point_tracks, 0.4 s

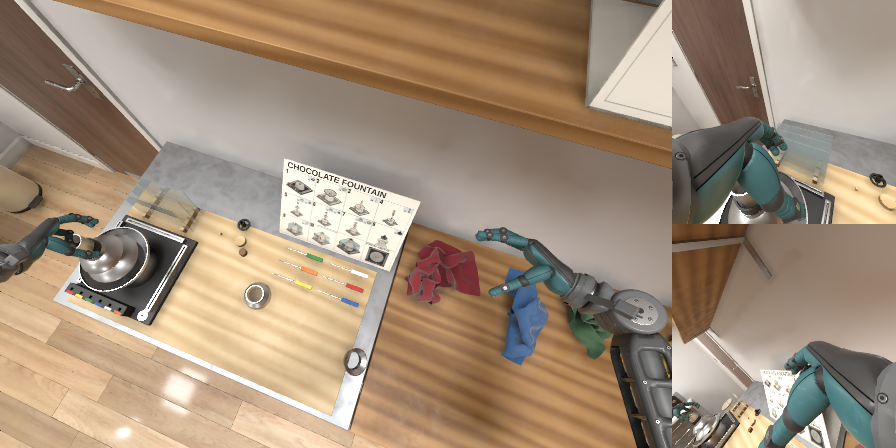R 308 77 573, -94 14 31, -2 -93 36, 96, tips 15 -12 123, 21 106 124, 4 106 125, -13 107 122. L -616 36 718, 41 17 90, 40 85 -34, 76, tips 15 -1 125, 24 -92 126, 6 -92 125, -10 -40 66. Base. Head 0 68. Camera 985, 0 -37 -93
0: (558.8, 255.4, 0.535)
1: (494.4, 290.7, 0.552)
2: (482.3, 234.1, 0.594)
3: (0.015, -0.012, 0.123)
4: (0.021, 0.106, 0.124)
5: (0.004, 0.106, 0.125)
6: (-0.013, 0.107, 0.122)
10: (25.4, 230.1, 0.611)
11: (93.3, 254.0, 0.702)
12: (89.3, 221.0, 0.735)
13: (0.015, -0.001, 0.125)
14: (0.024, -0.092, 0.126)
15: (0.006, -0.092, 0.125)
16: (-0.010, -0.040, 0.066)
base: (0.000, 0.000, 0.000)
head: (-0.002, 1.190)

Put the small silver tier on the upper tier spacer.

0: (559.2, 255.3, 0.535)
1: (494.7, 290.6, 0.552)
2: (482.6, 234.0, 0.594)
10: (81.8, 234.9, 0.636)
11: (135.1, 263.2, 0.723)
12: (136.9, 228.6, 0.759)
14: (0.024, -0.093, 0.126)
16: (-0.010, -0.040, 0.065)
base: (0.000, 0.000, -0.001)
head: (-0.005, 1.190)
